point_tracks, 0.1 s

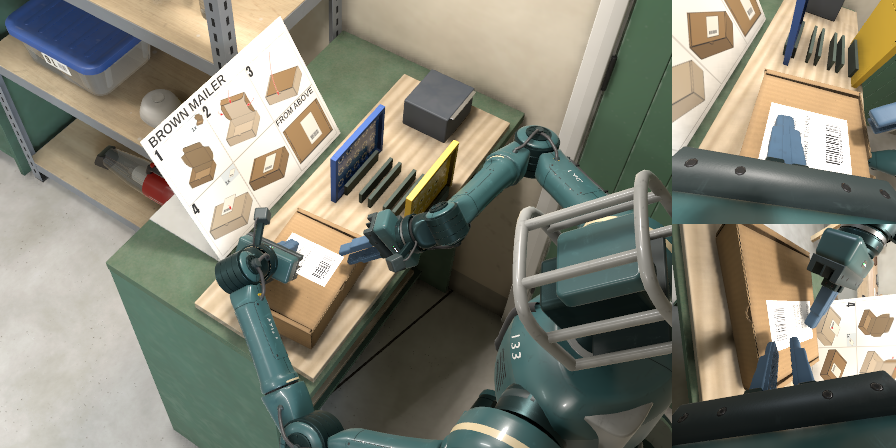R 26 55 1548, -78 27 56, -58 -64 -51, 16. L -85 42 1584, 38 -18 91, 88 38 -29, 0. Base. Camera 1393, 0 -59 -81
0: (403.1, 236.0, 1.481)
1: (354.8, 258.8, 1.557)
2: (343.6, 246.6, 1.539)
10: (261.3, 259.6, 1.475)
11: (294.9, 247.5, 1.581)
12: (285.8, 243.3, 1.586)
base: (0.000, 0.000, 0.000)

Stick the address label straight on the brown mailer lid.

0: (401.0, 225.8, 1.505)
1: (353.7, 251.8, 1.578)
2: (342.3, 240.4, 1.559)
10: (261.1, 261.5, 1.481)
11: (294.5, 250.4, 1.587)
12: (285.5, 246.4, 1.593)
